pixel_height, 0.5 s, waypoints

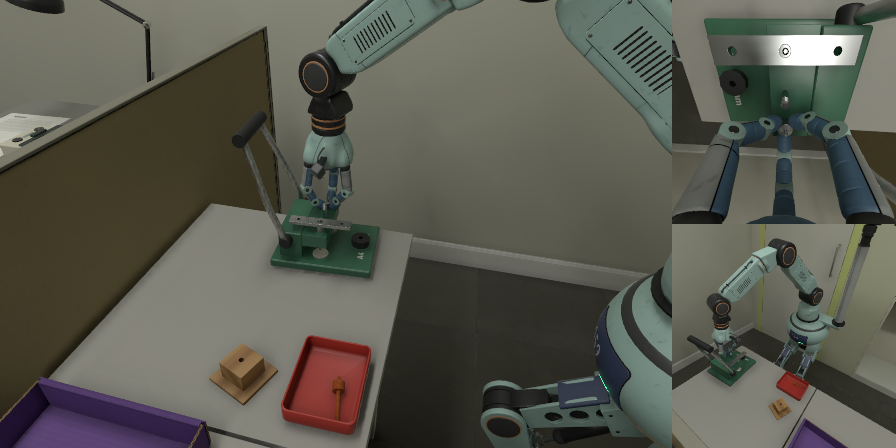R -12 468 752, 0 100 1, -75 0 66, 11, tips 0 -11 146, 12 7 146, -13 7 146. Base. Camera 557, 0 57 82, 100 0 0

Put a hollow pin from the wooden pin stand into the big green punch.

R328195101500500500510t500494500i505503500m495502500 B500500500
